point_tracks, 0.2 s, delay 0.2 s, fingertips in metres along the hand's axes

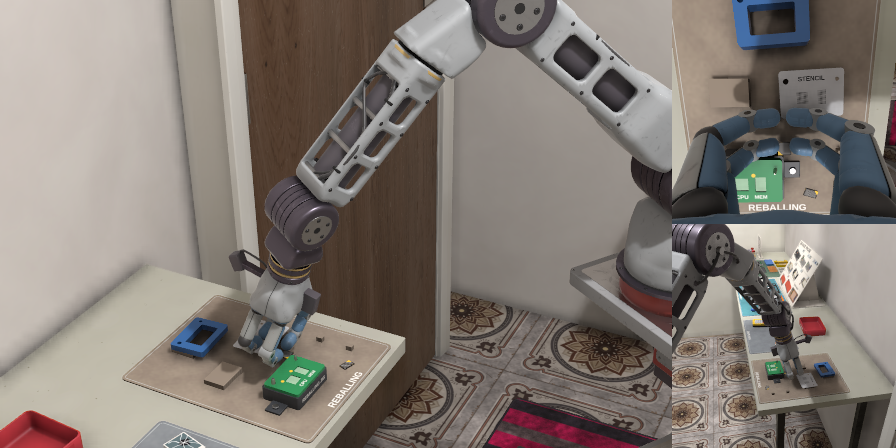R -96 181 1610, -20 78 60, 47 -46 75, 5, tips 18 -11 129, 18 10 129, -18 13 130, -18 -13 130. Camera 970, -4 -87 -49
0: (283.4, 286.2, 1.538)
1: (264.6, 352.4, 1.600)
2: (273.5, 343.0, 1.619)
3 thumb: (0.018, -0.011, 0.129)
4 index: (0.018, 0.010, 0.129)
5 middle: (-0.018, 0.013, 0.130)
6 ring: (-0.018, -0.013, 0.130)

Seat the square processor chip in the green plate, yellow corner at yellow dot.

0: (283.1, 277.9, 1.532)
1: (263.4, 348.7, 1.586)
2: (268.2, 338.7, 1.607)
5 middle: (-0.018, 0.011, 0.128)
6 ring: (-0.018, -0.010, 0.128)
